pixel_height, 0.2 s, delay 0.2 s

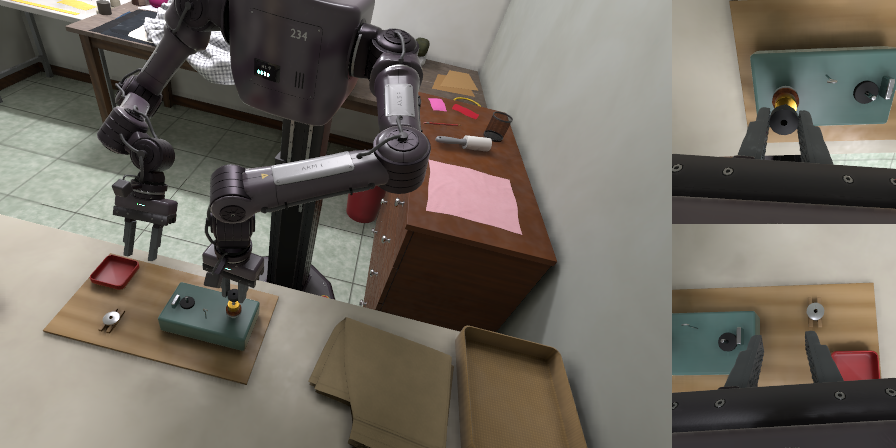R -310 659 556, -7 84 -54, -99 0 12, 41. L -104 695 501, 0 100 -1, -95 0 30, 27. Camera 840, 11 67 73, 99 -17 0

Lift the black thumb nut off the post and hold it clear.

R143252180500497500500 L259289176477501506488
